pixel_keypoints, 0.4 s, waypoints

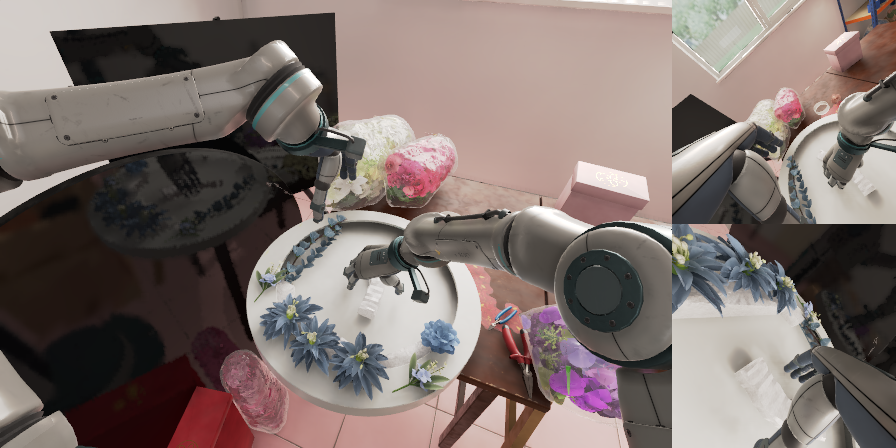R 84 140 726, 14 57 81, -97 -9 24, 91, tips 15 -6 122, 21 100 120, 4 101 123, -12 101 119, -28 99 100. L -1 -50 524, 0 73 68, -43 62 -66, 93, tips 15 10 122, 21 -103 119, 4 -105 123, -13 -106 119, -28 -102 98. Camera 631, 0 -73 -68

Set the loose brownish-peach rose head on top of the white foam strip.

R535539471566588473512575478t500499500i500499500m500500500r500500500l500500500
